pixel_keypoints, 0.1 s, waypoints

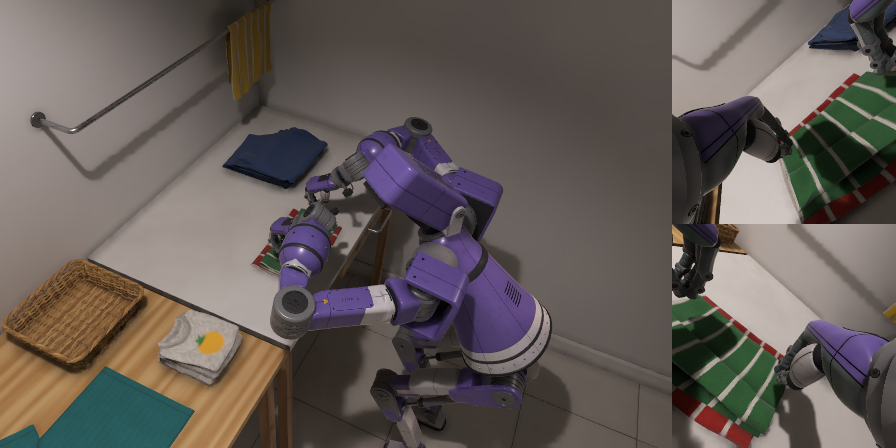R -66 -52 1690, -13 69 71, -95 -29 11, 0, tips 13 40 124, 21 49 125, 4 49 125, -13 51 122. L -147 64 1562, -13 69 71, 82 48 -32, 0, tips 15 -43 124, 21 -53 126, 4 -51 125, -13 -50 121. Base. Camera 2032, 5 -72 -69

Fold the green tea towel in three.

R482433501483478501474474501t501499500i501507502m500504500r500502500 L451489502453536500445529502t500503500i500499500m500497500r500496500 B500500500
